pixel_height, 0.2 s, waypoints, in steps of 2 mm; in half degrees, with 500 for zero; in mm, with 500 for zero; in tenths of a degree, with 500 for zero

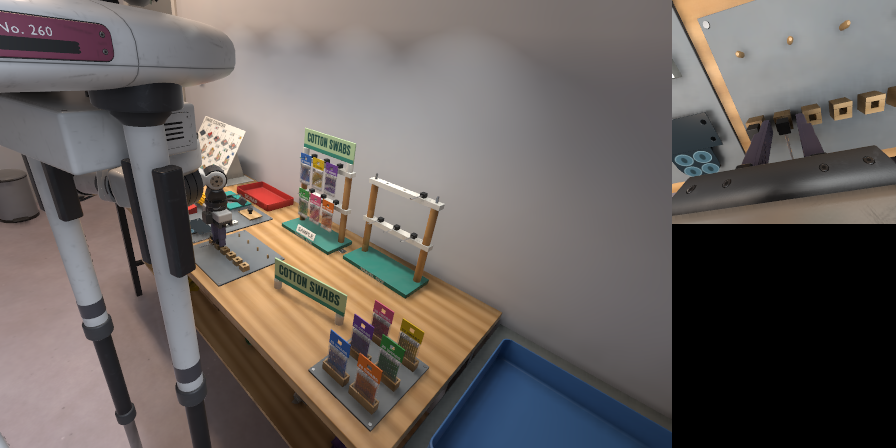R -341 587 967, 0 100 0, 71 0 -71, 34. Base. Camera 1404, 4 45 89, 100 -10 0

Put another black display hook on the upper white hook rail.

R218239409500500500466 B500500500
